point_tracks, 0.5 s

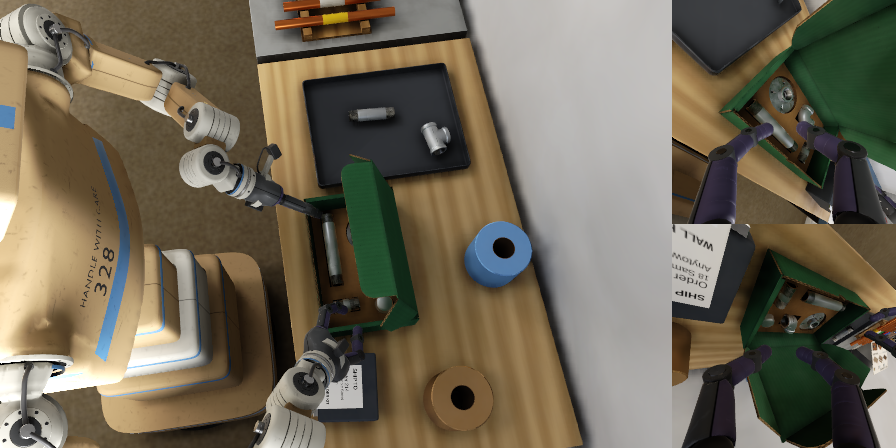R 24 174 1035, 35 -31 88, -57 -82 -7, 28, tips 0 -23 146, 0 22 147. L -52 -25 1135, 73 31 61, 58 20 -79, 26, tips 0 23 145, 0 -20 146. Base. Camera 1181, 1 -34 -94
0: (323.8, 355.8, 0.929)
1: (356.0, 331.8, 1.036)
2: (340.6, 310.0, 1.033)
3: (0.000, -0.023, 0.146)
4: (0.000, 0.022, 0.147)
10: (258.3, 188.8, 1.062)
11: (314.8, 212.3, 1.117)
12: (302.1, 208.0, 1.154)
13: (0.000, 0.023, 0.145)
14: (0.000, -0.020, 0.146)
base: (0.000, 0.000, 0.000)

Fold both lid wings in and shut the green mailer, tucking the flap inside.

0: (333.7, 376.3, 0.922)
1: (371.3, 336.8, 1.016)
2: (349.0, 320.8, 1.017)
3: (0.000, -0.022, 0.146)
10: (266.6, 159.5, 1.083)
11: (323.3, 188.9, 1.119)
12: (307.0, 203.3, 1.142)
13: (0.000, 0.023, 0.146)
14: (0.000, -0.022, 0.147)
